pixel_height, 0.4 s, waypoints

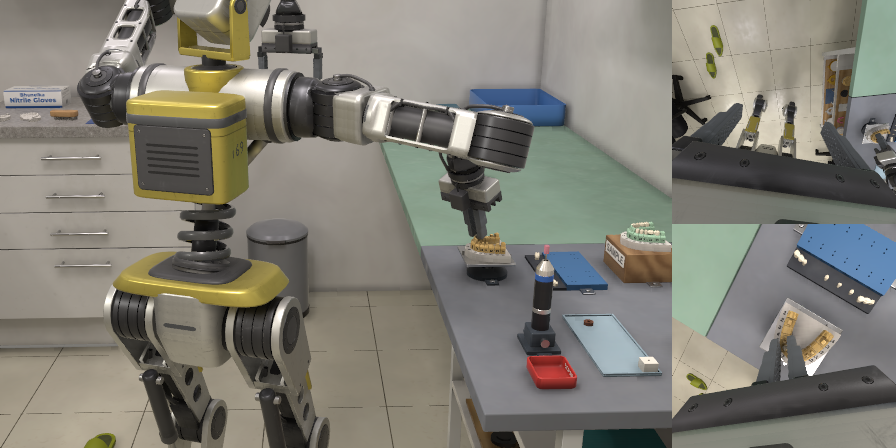R 278 525 1508, 24 94 24, 71 0 -71, 11. L -99 278 1755, 0 100 0, 95 0 -30, 110. Base. Camera 612, 0 32 95, 100 0 0

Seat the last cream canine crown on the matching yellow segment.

R477225096500500500500 B500500500
